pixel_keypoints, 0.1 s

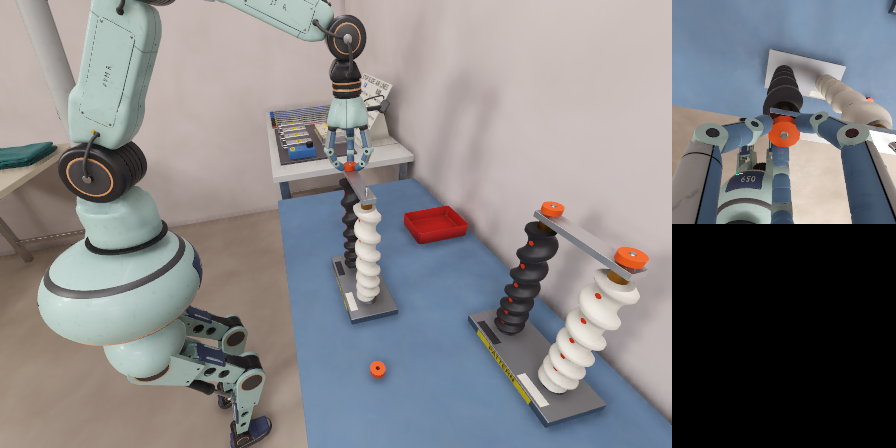R 33 -142 712, 6 83 55, -10 56 -82, 25, tips 0 -21 146, 19 10 146, -19 7 146. Base. Camera 619, -7 -83 -56

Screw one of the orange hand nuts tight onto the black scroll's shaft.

R511329500513405491512412509t500512495i485493493m516494493 B500500500
